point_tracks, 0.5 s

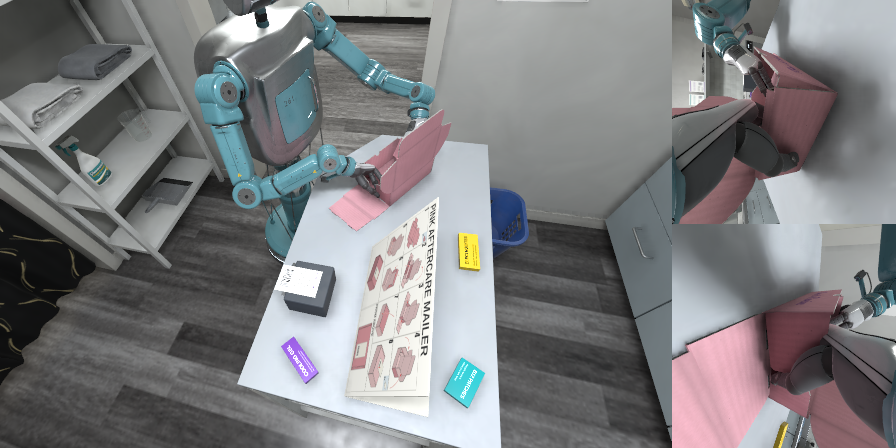R 147 -109 1074, 58 79 20, 63 -59 51, 0, tips 15 37 124, 20 50 125, 3 47 123. L 300 -234 1128, 44 82 36, 75 -56 35, 40, tips 16 -32 123, 23 -89 126, 4 -84 125. Base. Camera 833, -8 -59 -81
0: (358.1, 162.6, 1.050)
1: (376.1, 193.1, 1.069)
2: (379.3, 190.0, 1.079)
3: (0.015, 0.037, 0.124)
4: (0.020, 0.050, 0.125)
5: (0.003, 0.047, 0.123)
10: (405.8, 127.6, 1.085)
11: (423.1, 154.4, 1.139)
12: (412.3, 162.4, 1.118)
13: (0.016, -0.032, 0.123)
14: (0.023, -0.089, 0.126)
15: (0.004, -0.084, 0.125)
base: (0.000, 0.000, 0.000)

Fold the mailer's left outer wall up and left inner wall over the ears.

0: (356.5, 165.5, 1.060)
1: (375.1, 195.1, 1.079)
2: (378.3, 191.9, 1.089)
3: (0.020, 0.072, 0.106)
4: (0.018, 0.026, 0.112)
5: (0.005, 0.039, 0.118)
10: (406.9, 127.3, 1.083)
11: (424.2, 154.2, 1.138)
12: (413.4, 162.3, 1.116)
14: (0.023, -0.090, 0.126)
15: (0.003, -0.083, 0.126)
